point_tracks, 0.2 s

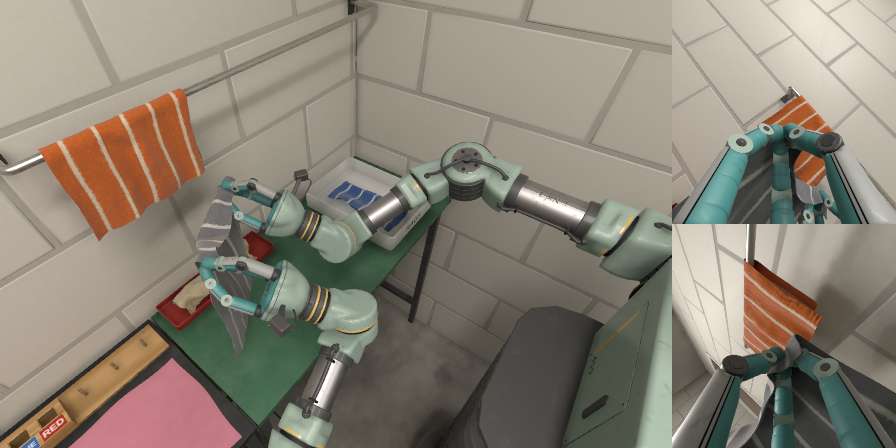R -204 -64 681, -89 -41 -18, -41 58 71, 0, tips 0 -9 147, 3 4 146, -6 3 147. L -185 64 537, -90 -37 -21, 41 -60 -69, 0, tips 0 7 148, 5 -5 147, -4 -7 148. Base. Camera 1625, -3 -70 -72
0: (285.3, 215.3, 0.703)
1: (227.9, 185.7, 0.674)
2: (225.9, 192.5, 0.688)
3: (0.000, -0.009, 0.147)
4: (0.003, 0.004, 0.146)
5: (-0.006, 0.003, 0.147)
10: (285.6, 293.0, 0.563)
11: (211.8, 262.7, 0.531)
12: (209.5, 269.6, 0.544)
13: (0.000, 0.007, 0.148)
14: (0.005, -0.005, 0.147)
15: (-0.004, -0.007, 0.148)
base: (0.000, 0.000, 0.000)

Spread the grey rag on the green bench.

0: (285.3, 215.3, 0.703)
1: (230.6, 176.8, 0.656)
2: (223.5, 200.6, 0.706)
3: (0.000, 0.025, 0.122)
4: (-0.031, -0.018, 0.108)
5: (0.034, -0.019, 0.107)
10: (285.7, 292.9, 0.563)
11: (215.1, 252.9, 0.512)
12: (206.7, 278.2, 0.563)
13: (0.000, -0.027, 0.121)
14: (-0.032, 0.018, 0.108)
15: (0.034, 0.020, 0.106)
